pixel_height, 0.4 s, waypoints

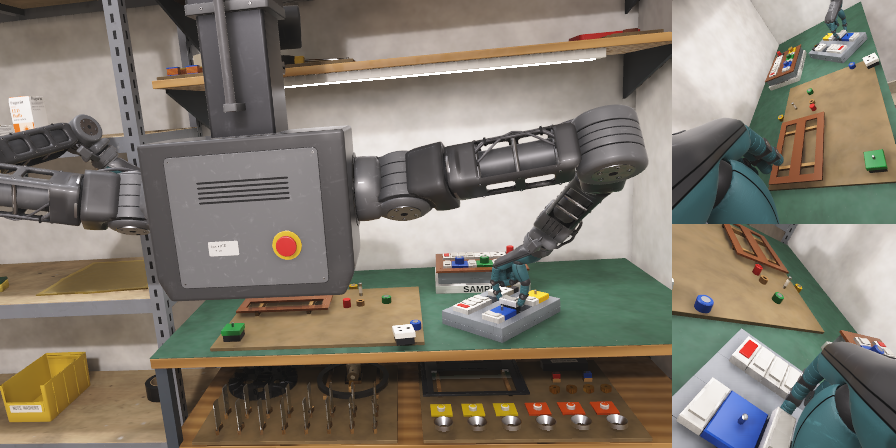R 369 469 1227, -1 100 2, -63 -2 78, 25, tips 15 19 124, 15 74 126, 6 45 63, -10 44 55. L -489 209 1311, -1 100 1, -92 0 -40, 96, tips 15 12 123, 21 -106 124, 4 -106 125, -13 -107 122. Base. Camera 538, -2 21 98, 100 8 0

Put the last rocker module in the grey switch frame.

R509303054500500500485t502518496i502482496m500500500r500500500 L141211329 B500499500
